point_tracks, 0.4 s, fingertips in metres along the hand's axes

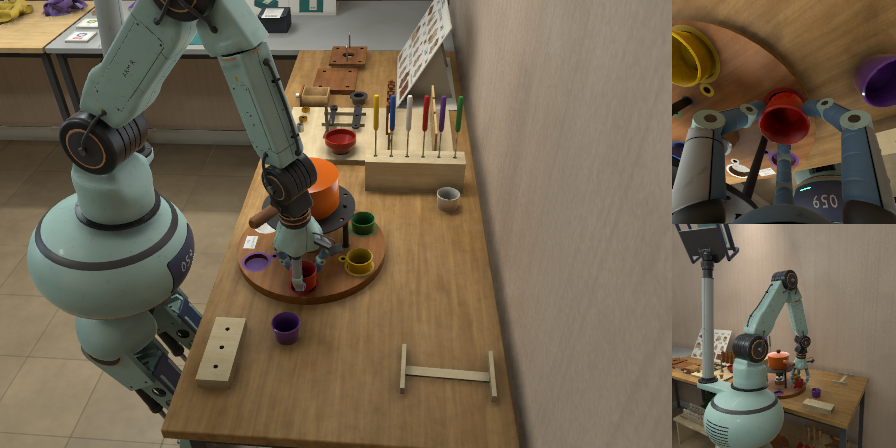R -67 98 1203, 6 72 70, -90 34 -27, 47, tips 0 -32 146, 28 16 146, -27 15 146. Base. Camera 882, -3 -79 -62
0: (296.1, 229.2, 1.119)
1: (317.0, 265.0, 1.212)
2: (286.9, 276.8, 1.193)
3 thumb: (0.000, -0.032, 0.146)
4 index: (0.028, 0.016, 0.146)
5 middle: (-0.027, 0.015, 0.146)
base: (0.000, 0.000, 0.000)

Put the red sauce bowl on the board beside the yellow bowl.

0: (295.9, 229.2, 1.121)
1: (313.4, 266.2, 1.211)
2: (289.8, 275.3, 1.197)
3 thumb: (0.000, -0.017, 0.141)
4 index: (0.009, 0.005, 0.139)
5 middle: (-0.009, 0.005, 0.138)
